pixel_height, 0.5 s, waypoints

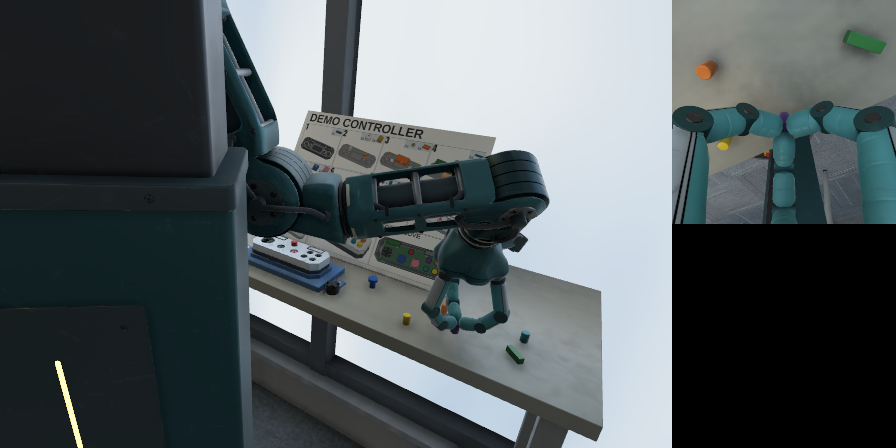R 197 346 471, 0 100 0, -4 0 -100, 6, tips 0 -11 136, 10 6 137, -11 6 137. Base. Camera 376, 2 38 92, 100 -6 0

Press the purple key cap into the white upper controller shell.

R349253072500490501494t500503498i494497496m506497496 B500500500
